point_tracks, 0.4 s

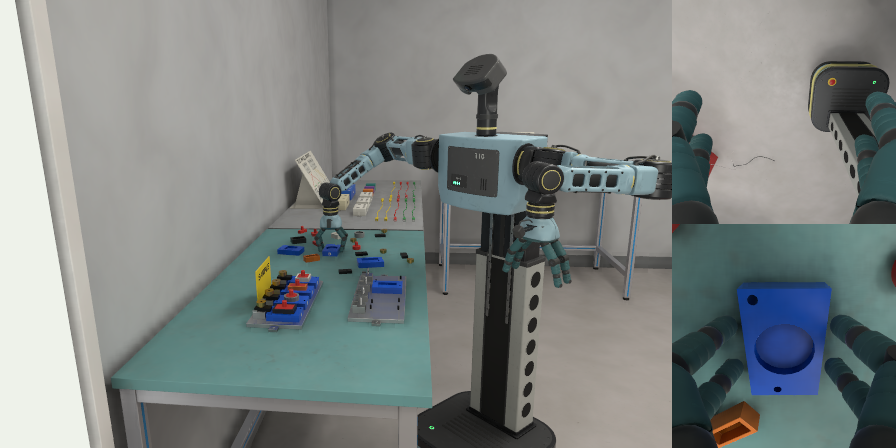R -17 91 2042, 3 97 25, 99 1 -16, 65, tips 19 -41 131, 19 41 131, -19 41 131, -19 -41 131. L 461 111 1204, 3 97 25, -60 -18 78, 112, tips 19 66 131, 19 -66 131, -19 -66 131, -19 66 131. Base. Camera 621, -3 -97 -25
0: (329.8, 216.4, 2.011)
1: (320.0, 245.9, 2.049)
2: (341.5, 246.4, 2.035)
3: (0.019, -0.041, 0.131)
4: (0.019, 0.041, 0.131)
5: (-0.019, 0.041, 0.131)
6: (-0.019, -0.041, 0.131)
10: (538.4, 220.9, 1.174)
11: (510.2, 264.2, 1.255)
12: (561.6, 278.8, 1.153)
13: (0.019, 0.066, 0.131)
14: (0.019, -0.066, 0.131)
15: (-0.019, -0.066, 0.131)
16: (-0.019, 0.066, 0.131)
base: (0.000, 0.000, 0.000)

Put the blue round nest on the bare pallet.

0: (329.8, 216.5, 2.011)
1: (323.2, 246.1, 2.047)
2: (338.2, 246.4, 2.037)
3: (0.019, -0.031, 0.130)
4: (0.019, 0.027, 0.130)
5: (-0.019, 0.027, 0.130)
6: (-0.019, -0.027, 0.130)
